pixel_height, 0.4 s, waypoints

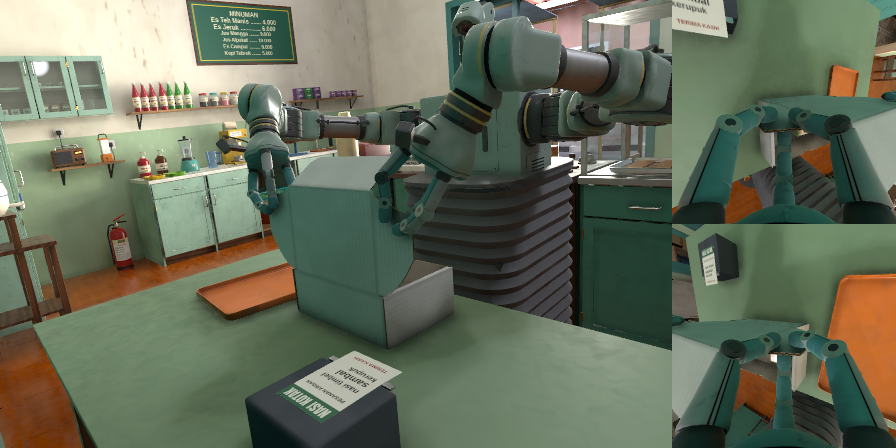R -134 143 853, 8 81 -58, -7 58 81, 13, tips 0 -13 147, 12 7 147, -14 8 147. L 68 142 612, -55 81 19, -78 -58 22, 16, tips 0 15 147, 15 -8 146, -14 -8 147. Base. Camera 350, -2 22 97, 99 11 0

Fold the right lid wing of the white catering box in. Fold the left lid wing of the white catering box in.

R276204205501509493487t500508500i492495500m505497500 L399219205507491498486t500492500i494503500m505503500 B500500500
